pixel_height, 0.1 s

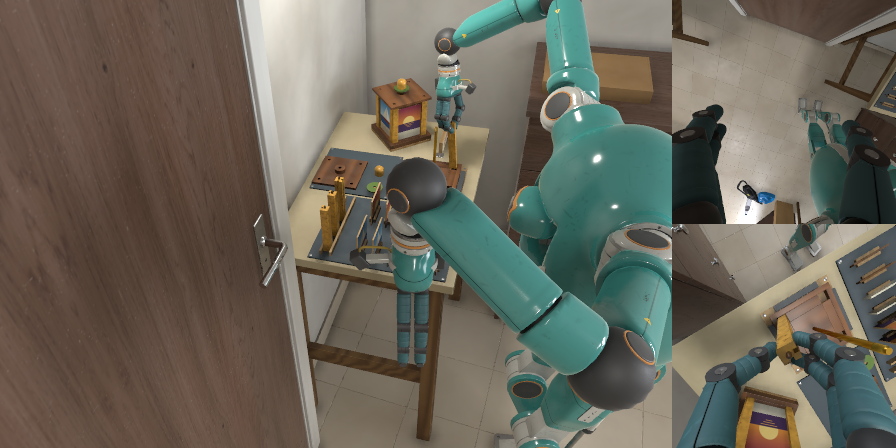R 275 962 1489, 8 97 -23, -70 -11 -71, 10, tips 0 -13 145, 12 17 147, -12 11 146. L 70 694 582, 0 100 1, 7 -1 100, 126, tips 0 75 145, 12 -74 147, -12 -74 147. Base. Camera 1111, -4 66 75, 100 5 0

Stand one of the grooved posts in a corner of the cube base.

R450125147500500500490t500511495i500484493m500498499 L409313417 B500500500
